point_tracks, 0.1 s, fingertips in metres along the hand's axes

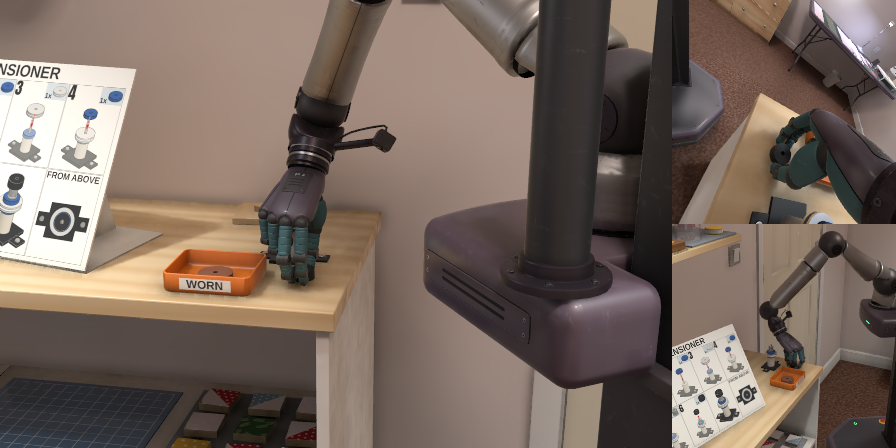R -45 62 1285, 0 95 31, -35 29 -89, 27, tips 15 25 124, 24 67 125, 6 67 125, -10 40 66, -21 39 59. Base. Camera 1266, 0 -95 -30
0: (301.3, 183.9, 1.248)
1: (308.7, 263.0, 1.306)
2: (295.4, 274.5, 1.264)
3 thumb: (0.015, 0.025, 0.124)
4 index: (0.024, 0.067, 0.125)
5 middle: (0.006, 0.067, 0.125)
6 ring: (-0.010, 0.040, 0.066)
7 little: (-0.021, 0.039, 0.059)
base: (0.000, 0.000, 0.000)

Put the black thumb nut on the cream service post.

0: (301.8, 178.0, 1.245)
1: (307.2, 259.3, 1.297)
2: (298.2, 267.0, 1.268)
3 thumb: (0.016, 0.030, 0.124)
5 middle: (0.007, 0.064, 0.124)
6 ring: (-0.010, 0.040, 0.063)
7 little: (-0.020, 0.039, 0.056)
